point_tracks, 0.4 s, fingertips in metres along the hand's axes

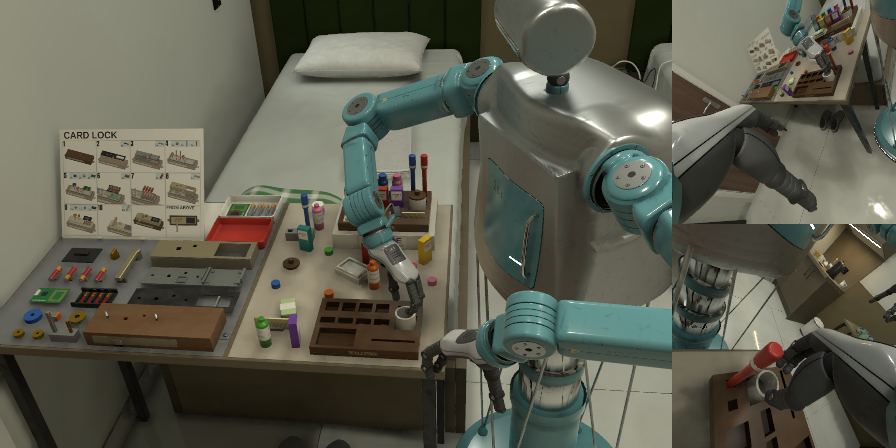R 145 164 1478, 9 83 54, 56 41 -72, 36, tips 15 21 125, 24 72 125, 7 72 125. L 197 247 1060, 9 83 56, 72 34 -61, 96, tips 15 12 123, 21 -106 124, 4 -106 125. Base. Camera 1854, -9 -83 -55
0: (401.2, 254.4, 1.413)
1: (395.0, 293.9, 1.498)
2: (411.8, 306.9, 1.458)
3 thumb: (0.015, 0.021, 0.125)
4 index: (0.024, 0.072, 0.125)
5 middle: (0.007, 0.072, 0.125)
10: (466.5, 326.6, 0.993)
11: (497.9, 404.1, 1.025)
12: (434.2, 367.7, 1.095)
13 thumb: (0.015, 0.012, 0.123)
14 index: (0.021, -0.106, 0.124)
15 middle: (0.004, -0.106, 0.125)
base: (0.000, 0.000, 0.000)

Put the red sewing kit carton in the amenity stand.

0: (393.5, 215.5, 1.396)
1: (387.9, 259.2, 1.477)
2: (404.8, 268.1, 1.446)
3 thumb: (0.015, 0.024, 0.125)
4 index: (0.025, 0.071, 0.125)
5 middle: (0.007, 0.069, 0.125)
10: (466.4, 326.5, 0.993)
11: (497.8, 404.0, 1.025)
12: (434.1, 367.6, 1.095)
